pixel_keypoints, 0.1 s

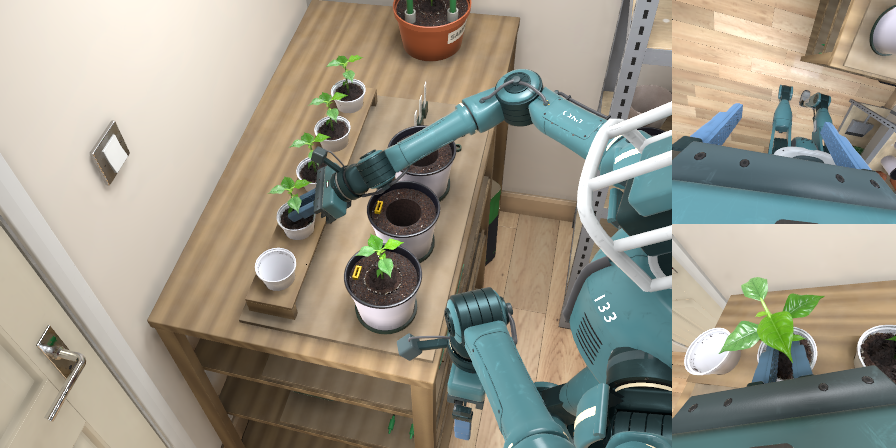R -83 -28 1524, -77 37 52, 5 -78 62, 18. L 192 241 1049, 11 62 78, 29 -77 57, 110. Base. Camera 2111, -11 -62 -78

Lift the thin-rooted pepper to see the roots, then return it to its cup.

R504444500458486502460471498 L636689500 B500500500
